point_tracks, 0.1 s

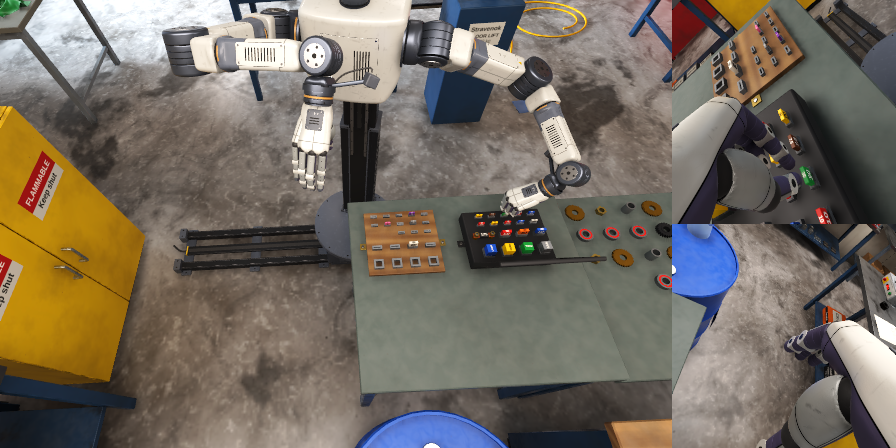R -28 -131 817, 4 50 86, -21 85 -48, 96, tips 15 -12 123, 21 106 124, 4 106 125, -13 107 122, -28 104 102. L 572 -50 1211, 4 50 87, 100 -6 -1, 0, tips 15 -38 125, 16 -56 125, 6 -43 74, -10 -40 66, -21 -39 59. Base. Camera 2019, -4 -50 -86
0: (318.4, 124.7, 0.713)
1: (328.3, 144.9, 0.845)
2: (316.5, 185.0, 0.789)
3: (0.015, -0.012, 0.123)
4: (0.021, 0.106, 0.124)
5: (0.004, 0.106, 0.125)
6: (-0.013, 0.107, 0.122)
7: (-0.028, 0.104, 0.102)
10: (522.9, 186.7, 1.107)
11: (511.2, 207.8, 1.211)
12: (505.2, 208.2, 1.211)
13: (0.015, -0.038, 0.125)
14: (0.016, -0.056, 0.125)
15: (0.006, -0.043, 0.074)
16: (-0.010, -0.040, 0.066)
17: (-0.021, -0.039, 0.059)
base: (0.000, 0.000, 0.000)

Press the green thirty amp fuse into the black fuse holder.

0: (318.3, 124.7, 0.714)
1: (328.2, 144.8, 0.845)
2: (316.4, 185.0, 0.789)
10: (520.2, 189.2, 1.123)
11: (509.2, 210.0, 1.227)
12: (503.2, 210.4, 1.227)
13: (0.015, -0.038, 0.124)
14: (0.016, -0.057, 0.125)
